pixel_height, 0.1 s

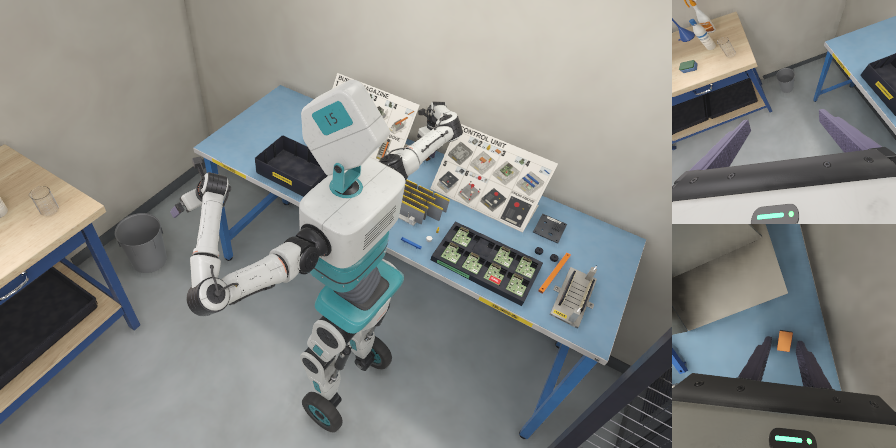R 477 1489 1778, 0 100 0, 88 0 48, 46. L -398 1137 1100, -43 77 48, 74 0 67, 128. Base. Camera 1505, 3 74 67, 100 -4 0

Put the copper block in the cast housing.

R426157009 L193202367 B500500500
